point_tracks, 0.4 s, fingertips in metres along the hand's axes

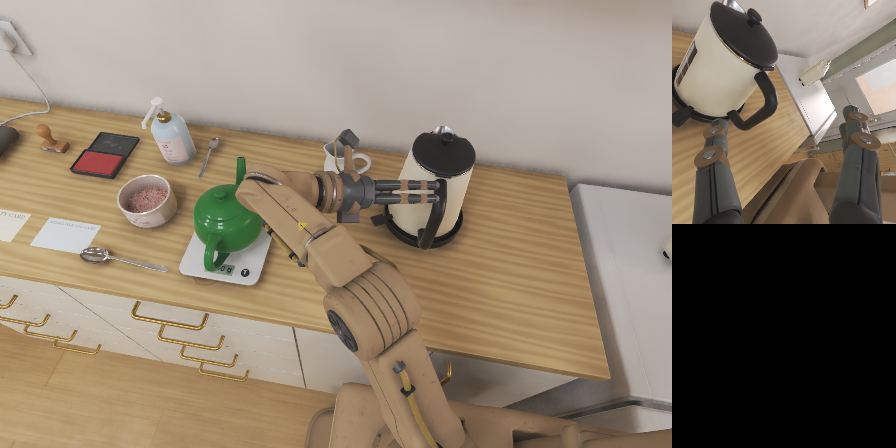R 105 -48 596, 87 -2 49, 49 2 -87, 106, tips 0 -63 123, 10 63 124, -10 63 123. Camera 722, 3 -56 -83
0: (335.5, 191.5, 0.537)
1: (377.8, 194.5, 0.651)
2: (429.6, 190.9, 0.541)
3 thumb: (0.000, -0.063, 0.123)
4 index: (0.010, 0.063, 0.124)
5 middle: (-0.010, 0.063, 0.123)

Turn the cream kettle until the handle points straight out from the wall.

done
